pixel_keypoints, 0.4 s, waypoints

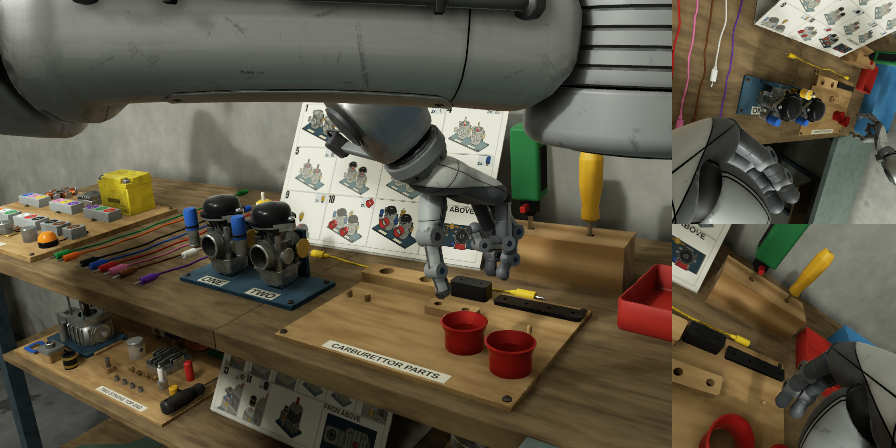R 147 56 714, 14 97 20, 87 -22 45, 64, tips 12 11 134, 26 91 135, 7 91 135, -11 43 71. L -409 -249 1066, 26 9 -96, -54 -81 -22, 22, tips 15 -31 134, 25 -69 136, 6 -70 135, -11 -70 131. Base. Camera 1204, -8 -95 -30

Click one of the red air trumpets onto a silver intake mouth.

R657437453636620450700589451t500500500i500500500m500500500r500500500 L261288500245256499263293500t500500501i500500500r500500500 B500500500
